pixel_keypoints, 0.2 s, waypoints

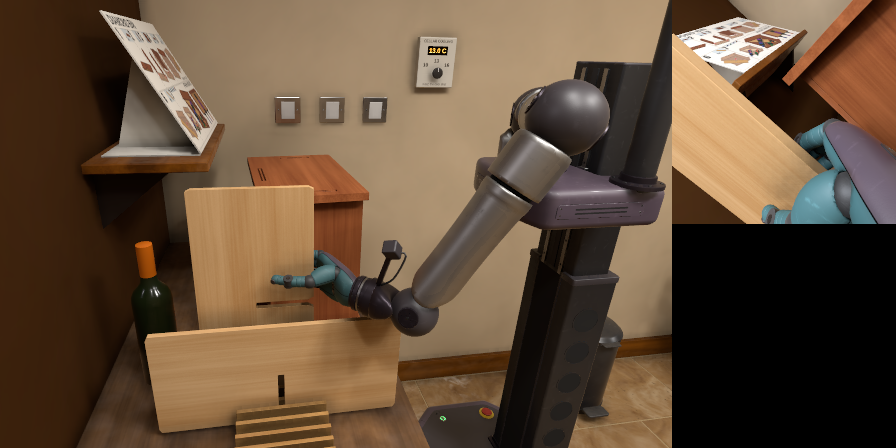R -98 81 742, -99 4 -16, -16 -47 87, 31, tips 15 24 124, 21 70 126, 4 70 125, -13 70 121, -27 73 109. Base. Camera 631, 2 -93 -37

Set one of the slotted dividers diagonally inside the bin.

R501565498434585495432558501t500500500i500501500r500499500 B500500500
